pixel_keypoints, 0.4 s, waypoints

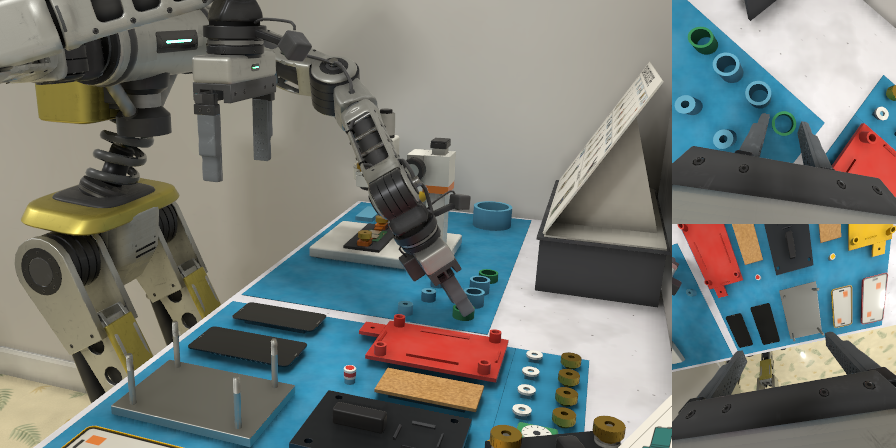R -113 -75 829, -1 96 30, -36 27 -89, 110. L 194 120 1114, 52 78 34, 17 30 -94, 41. Base. Camera 1211, 1 -96 -30

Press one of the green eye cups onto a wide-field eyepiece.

R400246500 L588534504630630510620612497 B500500500
